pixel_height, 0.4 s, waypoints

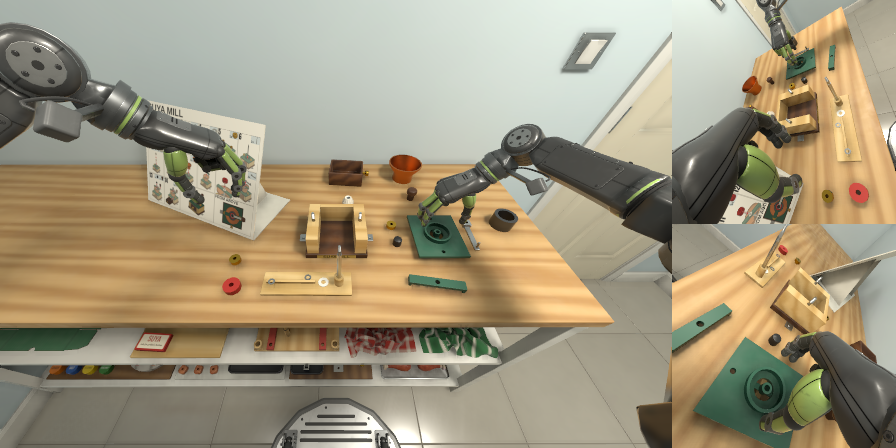R 275 424 426, 0 100 0, -100 0 0, 84, tips 15 -3 124, 23 96 125, 6 96 125, -10 40 67, -22 39 60. L -209 257 326, 0 100 0, -90 0 -43, 44, tips 15 -17 124, 24 -76 125, 7 -77 126, -10 -40 66, -21 -39 59. Base. Head 0 46. Camera 500, 0 72 70, 100 0 0

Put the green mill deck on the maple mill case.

R437229036500499501491t500504500i500495500m500497500r500500499l501500499 L216191244500500500499t500500500i500500500m500499500r500500500l500500500 B500500500 E500500
